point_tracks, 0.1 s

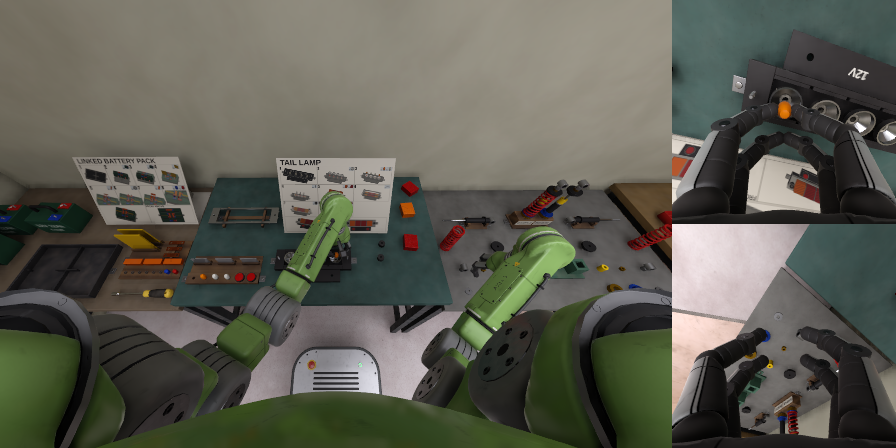R 473 165 719, 11 45 89, -63 -66 41, 37, tips 18 -27 147, 18 27 147, -18 27 147, -18 -27 147. L -3 94 843, -1 55 84, -96 22 -16, 11, tips 18 14 146, 18 -13 146, -18 -6 144, -18 6 144. Base. Head 0 57. Camera 819, 0 -54 -84
0: (508.8, 265.2, 0.612)
1: (495.9, 283.2, 0.707)
2: (479.2, 269.3, 0.731)
3: (0.018, -0.027, 0.147)
4: (0.018, 0.027, 0.147)
5: (-0.018, 0.027, 0.147)
6: (-0.018, -0.027, 0.147)
10: (334.5, 231.7, 0.743)
11: (330.1, 249.8, 0.841)
12: (338.2, 247.8, 0.845)
13: (0.018, 0.014, 0.146)
14: (0.018, -0.013, 0.146)
15: (-0.018, -0.006, 0.144)
16: (-0.018, 0.006, 0.144)
base: (0.000, 0.000, 0.000)
head: (-0.001, 0.993)

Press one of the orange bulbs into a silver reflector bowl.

0: (508.7, 265.3, 0.611)
1: (495.7, 283.2, 0.706)
2: (479.2, 269.4, 0.730)
4: (0.018, 0.026, 0.147)
10: (334.1, 232.5, 0.747)
11: (331.5, 249.9, 0.846)
12: (336.7, 248.6, 0.849)
13: (0.018, 0.004, 0.142)
14: (0.018, 0.000, 0.141)
15: (-0.018, 0.000, 0.141)
16: (-0.018, 0.000, 0.141)
head: (0.000, 0.991)
